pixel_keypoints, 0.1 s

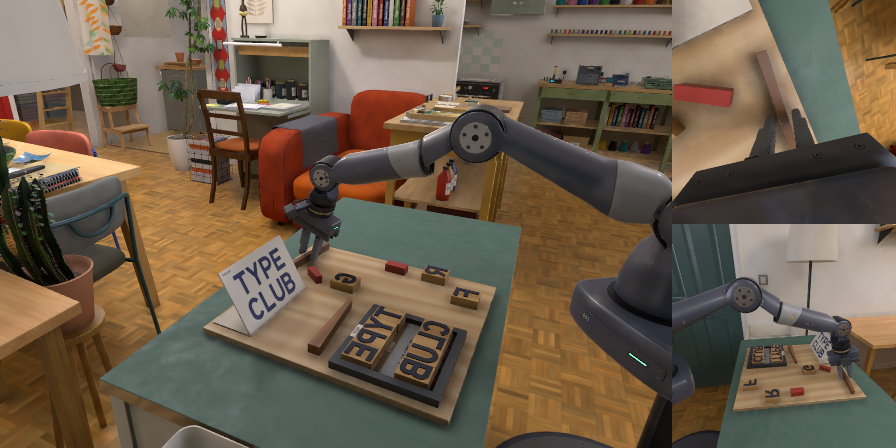R -68 71 1121, -23 83 51, -78 -47 41, 25. Base. Camera 540, 2 -92 -39

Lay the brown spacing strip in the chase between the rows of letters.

R482481500476544503468536497
